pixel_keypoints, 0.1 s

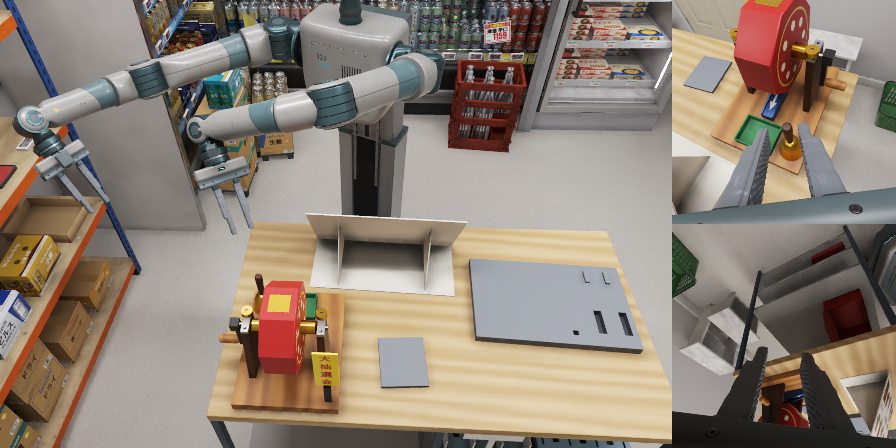R -652 -55 1403, 49 80 35, 63 -61 48, 38. L -238 7 1298, 33 94 10, -89 35 -29, 33. Base. Camera 1216, -3 -69 -72

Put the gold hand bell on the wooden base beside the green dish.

done
